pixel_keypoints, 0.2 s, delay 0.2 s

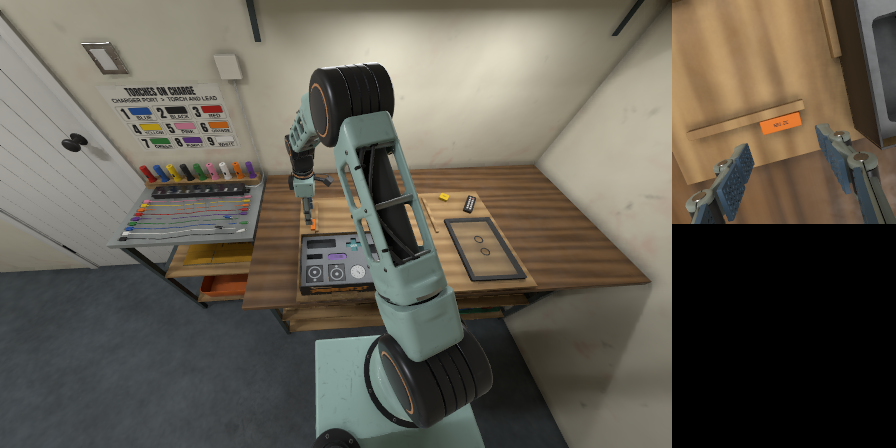R -100 -43 840, 0 63 78, 5 78 -63, 68. Base. Camera 724, 0 -63 -78

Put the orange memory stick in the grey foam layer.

R470455532474477528473503531 B500500500
